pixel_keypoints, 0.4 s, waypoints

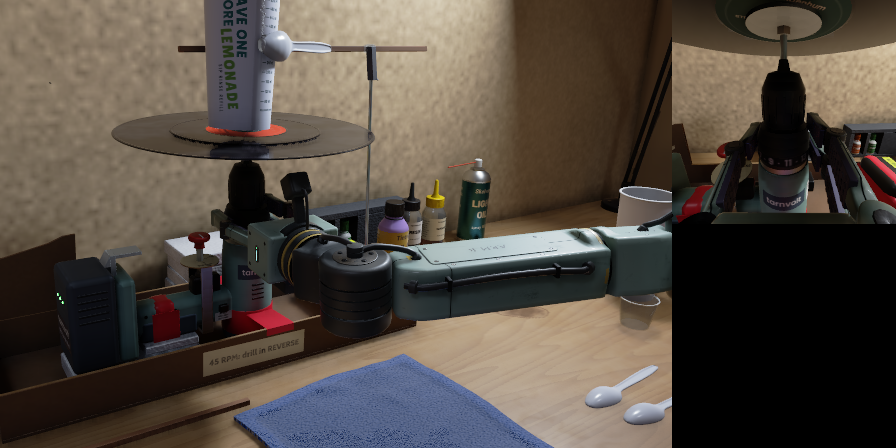R -110 -9 815, -52 -29 80, 85 -13 51, 55. Camera 412, 4 -95 -31

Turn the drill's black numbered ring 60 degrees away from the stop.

R471528516387493499433480504
